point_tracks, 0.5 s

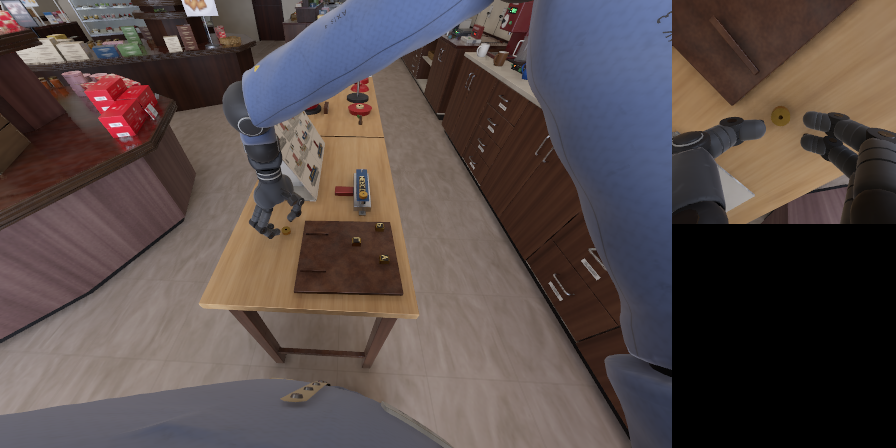R -164 4 690, 0 68 73, -68 54 -50, 42, tips 0 -33 158, 15 31 160, -15 32 160. Camera 1369, 0 -68 -74
0: (274.0, 194.0, 0.602)
1: (289.7, 218.9, 0.705)
2: (273.6, 229.8, 0.674)
3: (0.000, -0.033, 0.158)
4: (0.015, 0.031, 0.160)
5: (-0.015, 0.032, 0.160)

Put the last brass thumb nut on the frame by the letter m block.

0: (278.5, 201.0, 0.623)
1: (292.9, 224.2, 0.726)
2: (277.9, 234.7, 0.696)
3: (0.000, -0.032, 0.158)
4: (0.015, 0.030, 0.160)
5: (-0.015, 0.031, 0.160)
